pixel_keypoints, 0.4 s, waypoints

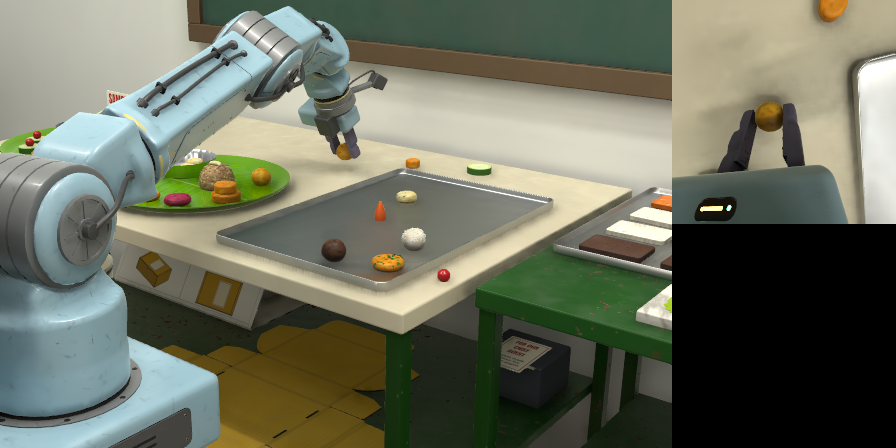R 27 -127 1624, 29 75 59, 75 21 -63, 31. Camera 435, 0 -95 -32

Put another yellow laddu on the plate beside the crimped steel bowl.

R494290497504375497525382499
